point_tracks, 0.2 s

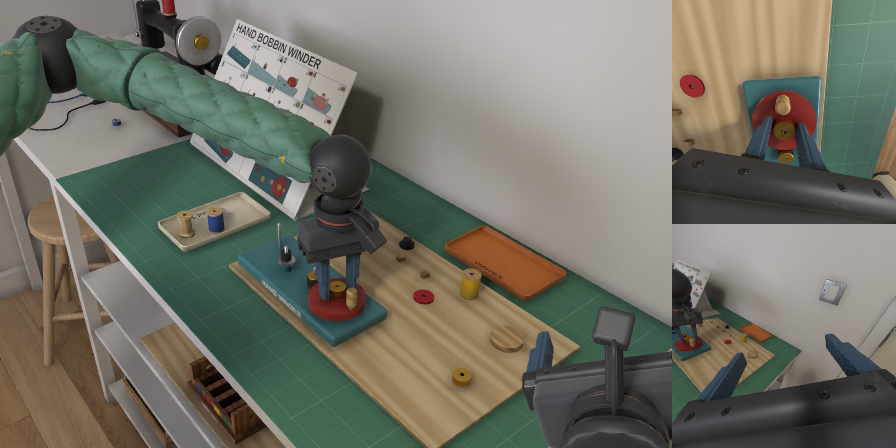R 247 101 610, 34 -36 87, 87 -22 -44, 110. L 3 97 1051, -1 84 54, -93 19 -32, 33. Camera 716, 1 -84 -54
0: (613.6, 418.5, 0.506)
1: (539.3, 346.8, 0.639)
2: (692.6, 325.1, 0.582)
10: (337.5, 220.2, 0.986)
11: (320.5, 290.0, 1.043)
12: (352.6, 282.4, 1.059)

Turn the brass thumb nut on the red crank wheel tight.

0: (613.4, 418.3, 0.506)
1: (539.2, 346.8, 0.638)
2: (692.5, 324.9, 0.581)
10: (337.8, 220.2, 0.985)
11: (325.6, 294.2, 1.033)
12: (347.7, 277.8, 1.068)
